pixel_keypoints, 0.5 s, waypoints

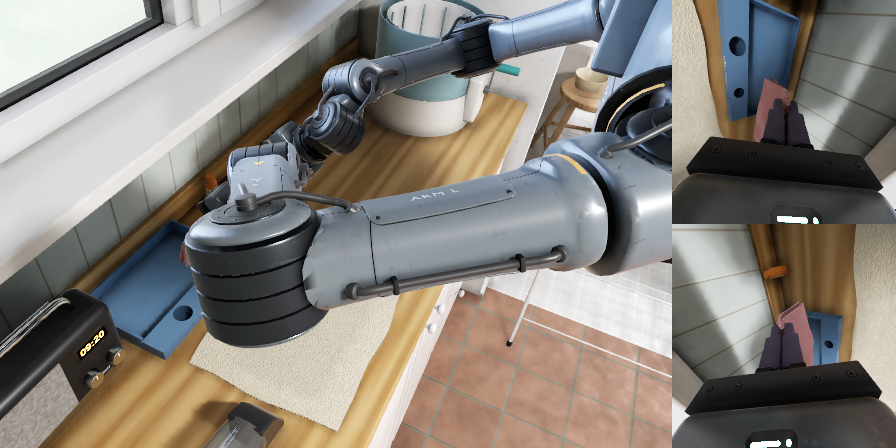R -138 -96 1032, -68 27 68, 59 76 28, 6. L -219 14 907, -67 27 69, -59 -76 -28, 8. Base. Camera 838, 6 -73 -68

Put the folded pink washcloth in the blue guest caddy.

R466386501421414502428427501 L406483501361507501369521499 B537587500
